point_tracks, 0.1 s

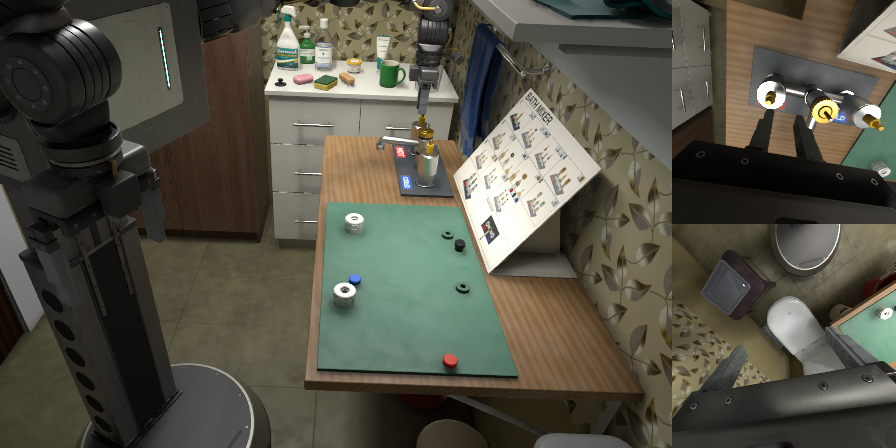R -241 39 537, -4 82 58, 44 -50 74, 110. L 239 -327 1371, -4 81 58, -2 58 -81, 29. Base. Camera 1561, 4 -82 -58
0: (87.0, 161.4, 0.468)
1: (64.3, 295.0, 0.489)
2: (157.2, 228.3, 0.585)
10: (426.8, 63.1, 1.301)
11: (421.6, 109.6, 1.351)
12: (419.4, 102.9, 1.390)
base: (0.000, 0.000, 0.000)

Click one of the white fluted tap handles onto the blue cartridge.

0: (86.8, 161.4, 0.468)
1: (64.2, 295.0, 0.489)
2: (157.1, 228.2, 0.585)
10: (420.5, 70.1, 1.268)
11: (415.4, 117.5, 1.317)
12: (413.3, 110.4, 1.357)
